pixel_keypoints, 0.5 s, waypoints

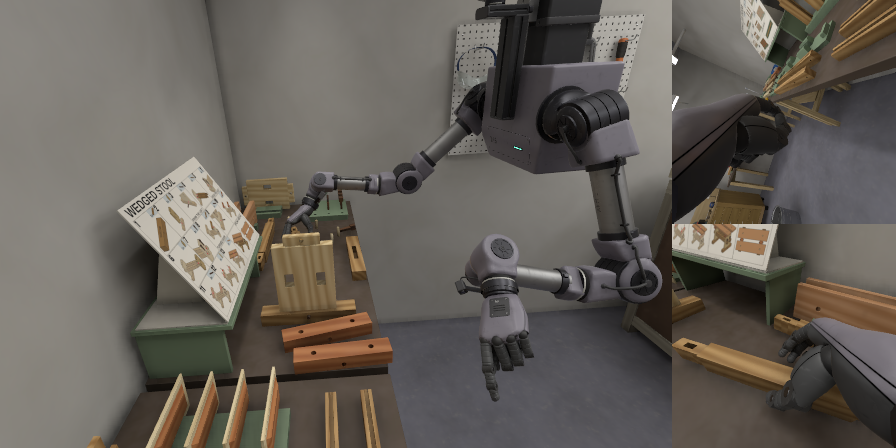R -126 67 1260, 18 98 -9, -96 15 -22, 54, tips 15 12 124, 24 81 126, 5 81 126, -14 82 122, -35 82 109. L 303 268 622, 29 96 -5, 56 -12 82, 0, tips 32 -78 95, 26 -110 121, 5 -40 64, -11 -37 59, -27 -36 55. Base. Camera 1416, -5 -91 -40

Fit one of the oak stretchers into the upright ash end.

R459487498477533499454539497t500500500i500500500m500500500r500500500l500499500 L649627500t500500500i500500500m500500500r500500500l500500500 B500500500
